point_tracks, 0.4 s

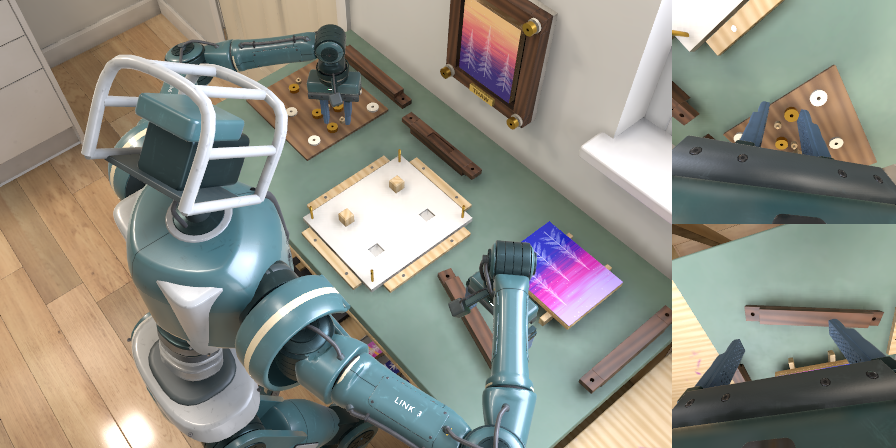R 278 179 1255, 7 58 81, -60 -62 50, 110. L 3 -241 1636, 7 60 79, -98 -9 15, 38. Base. Camera 1261, -7 -59 -81
0: (503.2, 290.7, 1.158)
1: (522.1, 352.4, 1.223)
2: (468.9, 300.4, 1.288)
10: (332.6, 76.1, 1.540)
11: (323.8, 115.8, 1.640)
12: (348.9, 117.5, 1.631)
base: (0.000, 0.000, 0.000)

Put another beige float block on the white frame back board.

0: (503.1, 290.7, 1.158)
1: (522.0, 352.4, 1.223)
2: (468.8, 300.4, 1.288)
10: (329.2, 40.8, 1.609)
11: (321.5, 83.8, 1.703)
12: (345.4, 78.9, 1.707)
